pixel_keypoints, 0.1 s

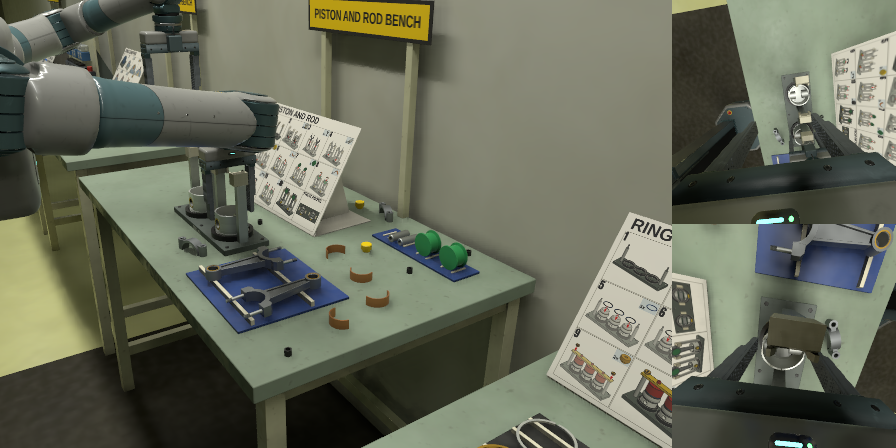R -261 -34 1453, -1 92 38, -83 20 -52, 95. L -402 -308 1458, -1 93 38, 83 -20 52, 100. Base. Camera 604, 1 -92 -38

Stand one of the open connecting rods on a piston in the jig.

R385394487410459487366472487 L335241500 B500500500
